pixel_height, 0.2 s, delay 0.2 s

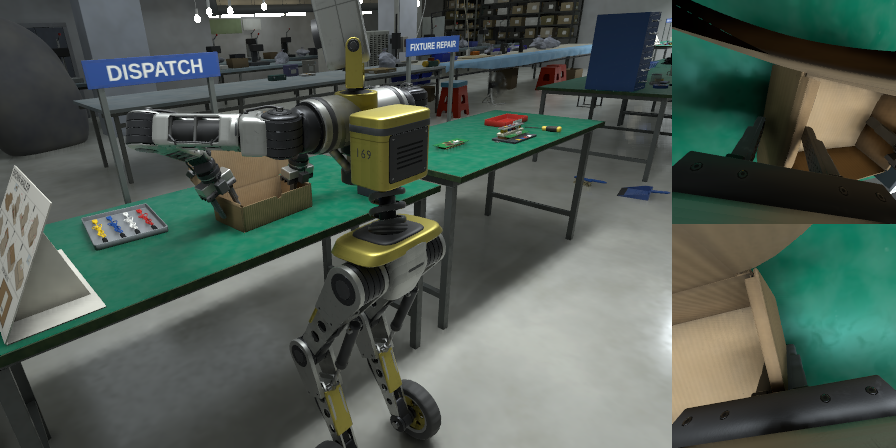R -169 533 1487, -17 97 17, 70 0 71, 9. L -355 496 1297, 25 93 27, 66 -37 66, 51. Base. Camera 552, -2 40 92, 100 4 0

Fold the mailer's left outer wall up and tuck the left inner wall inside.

R294199006500500501492 L229216030494499527481 B500500500
